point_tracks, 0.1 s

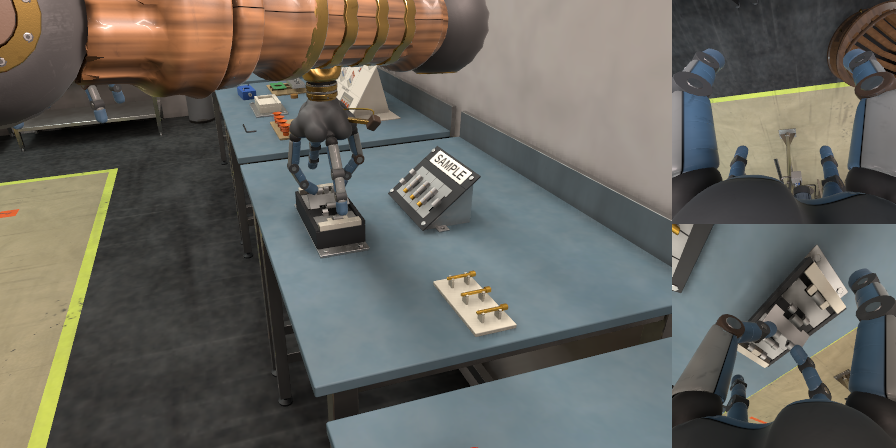R -20 -81 1083, 4 89 46, -96 16 -22, 35, tips 0 -28 178, 116 0 177, 0 27 178, -123 0 175. L -549 -242 1093, 4 89 46, 80 25 -55, 195, tips 0 110 179, 110 0 179, 0 -110 179, -110 0 179. Base. Camera 521, -4 -89 -46
0: (322.7, 127.1, 1.027)
1: (338.4, 181.8, 1.089)
2: (312.3, 185.6, 1.077)
3: (0.000, -0.028, 0.178)
4: (0.116, 0.000, 0.177)
5: (0.000, 0.027, 0.178)
6: (-0.123, 0.000, 0.175)
10: (54.2, 46.4, 1.038)
11: (99.1, 113.6, 1.034)
12: (44.6, 100.4, 1.152)
13: (0.000, 0.110, 0.179)
14: (0.110, 0.000, 0.179)
15: (0.000, -0.110, 0.179)
16: (-0.110, 0.000, 0.179)
base: (0.000, 0.000, 0.000)

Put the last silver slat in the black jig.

0: (323.1, 126.7, 1.021)
1: (335.8, 182.1, 1.081)
2: (316.8, 185.1, 1.072)
3: (0.000, -0.007, 0.166)
4: (0.116, 0.000, 0.176)
5: (0.000, -0.001, 0.161)
6: (-0.129, 0.000, 0.170)
10: (54.3, 46.5, 1.038)
11: (99.1, 113.8, 1.034)
12: (44.6, 100.4, 1.152)
